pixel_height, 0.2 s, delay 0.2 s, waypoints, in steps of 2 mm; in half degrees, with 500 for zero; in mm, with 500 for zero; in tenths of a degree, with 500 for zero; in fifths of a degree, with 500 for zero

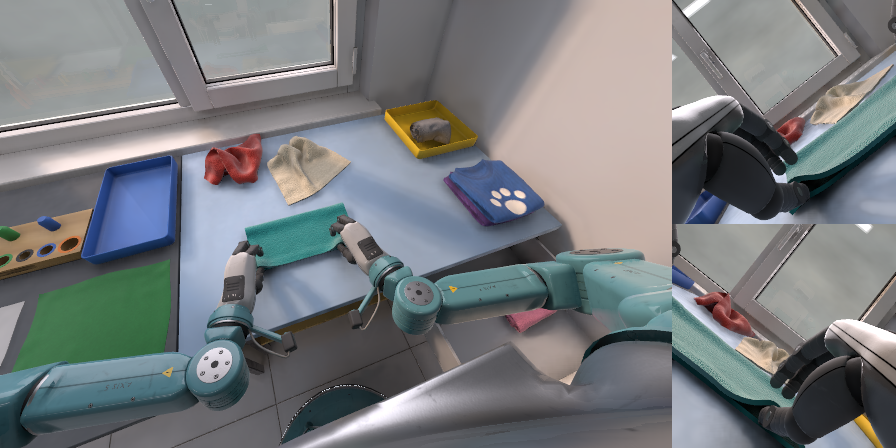R 7 462 286, -35 77 53, -32 -63 71, 21, tips 15 29 124, 21 65 125, 4 65 125. L -162 462 229, -4 77 63, 17 63 -76, 21, tips 15 -29 124, 21 -65 125, 4 -65 125. Base. Head -20 54. Camera 1203, 0 81 58, 100 0 0

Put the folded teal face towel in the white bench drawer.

R339242371500500499501t500500500i500501501m500499501 L257265372500500499501t500500500i500500500m500499500 B500500500 E503498
